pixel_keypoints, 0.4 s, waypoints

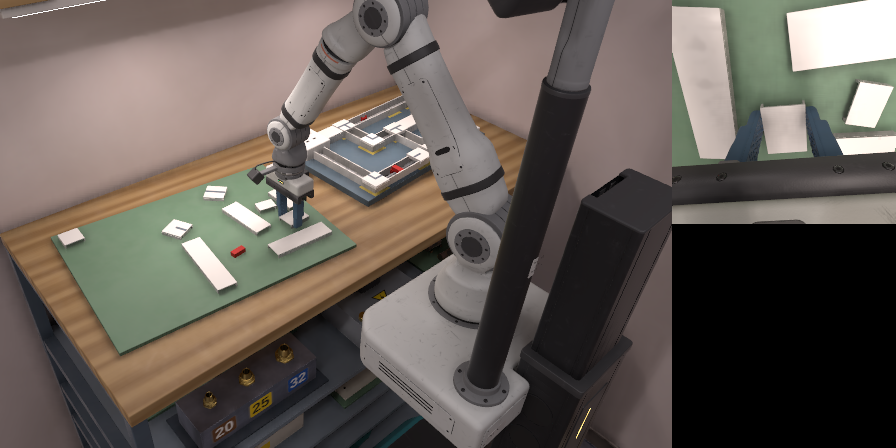R -105 -16 1391, -3 80 60, -69 -45 56, 42. Base. Camera 1744, 4 -79 -61

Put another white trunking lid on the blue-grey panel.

R454401489462476492447462487
